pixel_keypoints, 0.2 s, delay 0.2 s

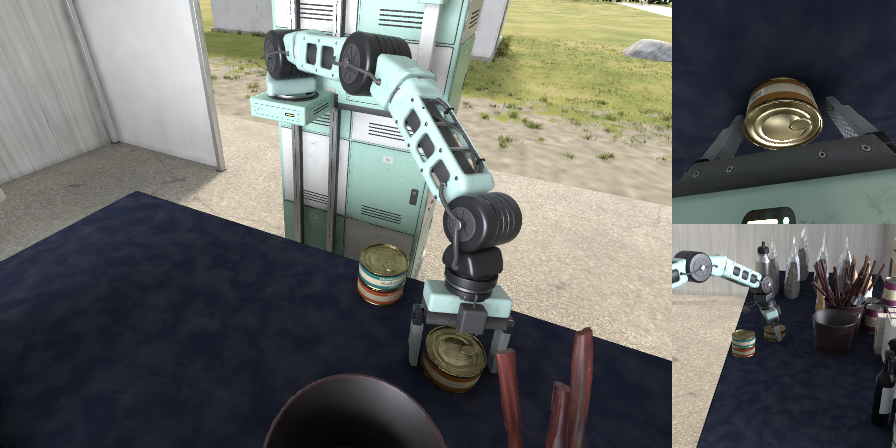R 179 206 536, -6 94 33, 100 7 -4, 110. Camera 491, 4 -82 -57

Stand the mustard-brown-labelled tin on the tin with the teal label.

R629598504586697502645705505
